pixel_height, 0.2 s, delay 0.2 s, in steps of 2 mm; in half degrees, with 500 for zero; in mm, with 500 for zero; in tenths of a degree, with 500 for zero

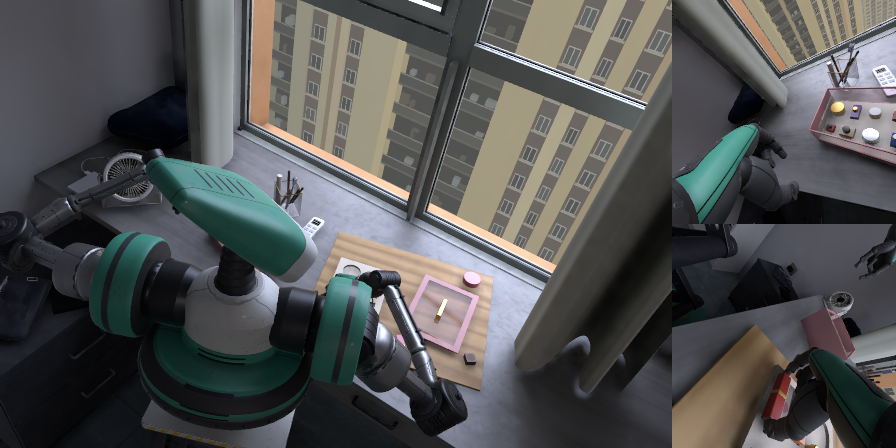R 157 1211 1001, 7 97 25, -96 -1 28, 46, tips 15 4 124, 15 85 126, 6 45 65, -10 42 57, -22 41 52. L -285 1016 1146, 1 100 0, -1 0 -100, 23, tips 15 -21 124, 15 -73 126, 7 -44 74, -10 -40 66, -22 -39 60. Base. Camera 2046, 8 67 74, 99 -13 0

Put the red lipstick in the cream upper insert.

R336306417500500500503t500498500i500503500m500500500r500500500l501499501 L179202515500500500501t500500500i500500500m500500500r500500499l501500500 B500500500
